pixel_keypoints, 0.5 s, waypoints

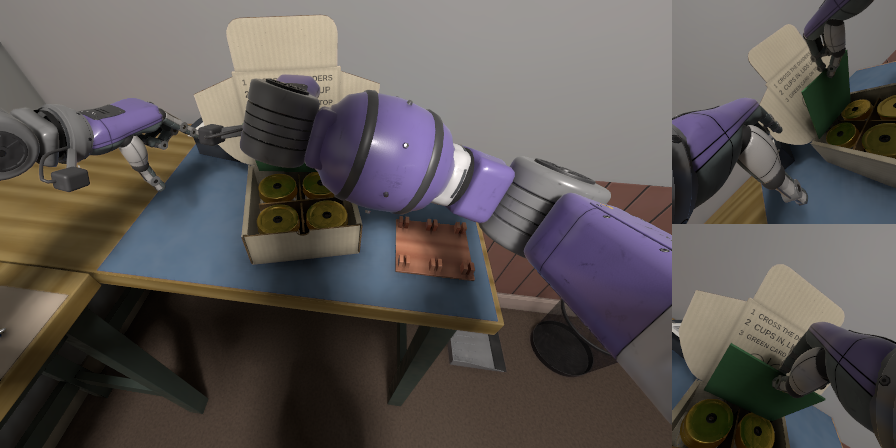R -71 -162 512, -3 20 98, 5 -98 21, 0, tips 18 40 124, 18 53 125, 6 45 63, -10 43 56. L -260 -109 494, 13 31 94, -43 87 -23, 61, tips 15 5 125, 15 -99 126, 6 -43 74, -10 -40 66. Base. Camera 494, 0 -67 -75

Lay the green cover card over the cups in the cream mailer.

R449298517458374512458358513t500499500i500501500m500500500r500500500 L281325500325432499355367501t500500500m500500499r500500500 B500500500
